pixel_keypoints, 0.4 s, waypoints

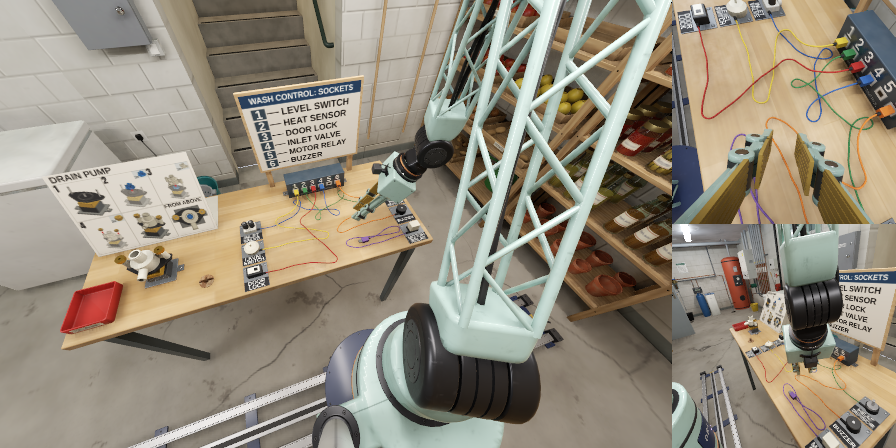R 85 -49 825, -48 44 76, 17 -80 57, 34. Camera 745, 0 -59 -81

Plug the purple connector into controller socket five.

R557462491538502478535485480
